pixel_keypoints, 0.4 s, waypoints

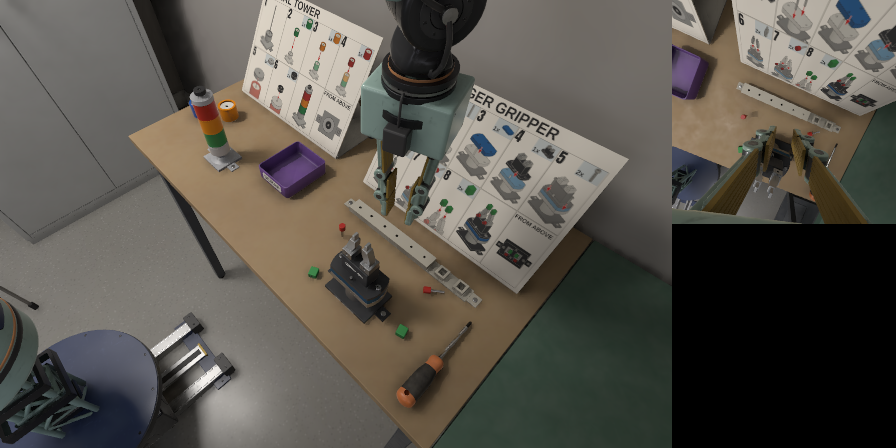R 111 -32 648, 5 59 81, 86 39 -33, 32. Base. Camera 687, -1 -60 -80

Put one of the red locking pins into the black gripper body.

R589458557572507557586540540 B500500500
